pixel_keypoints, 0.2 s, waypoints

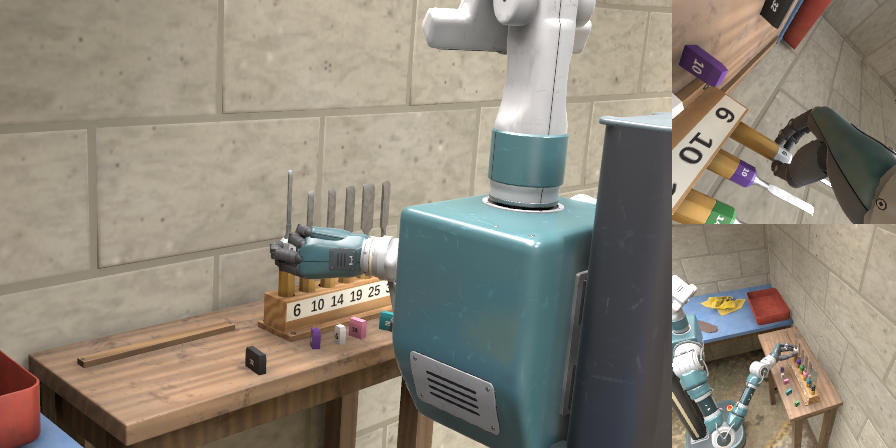R -71 41 1364, -58 -21 79, -81 10 -57, 19, tips 14 30 124, 24 63 126, 6 64 125, -10 43 56, -22 41 51. Base. Camera 502, 5 -97 -24

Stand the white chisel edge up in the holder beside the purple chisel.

R497592505460561502446563508t502516496i499490497m500493498r500499500l500500500 B500499500
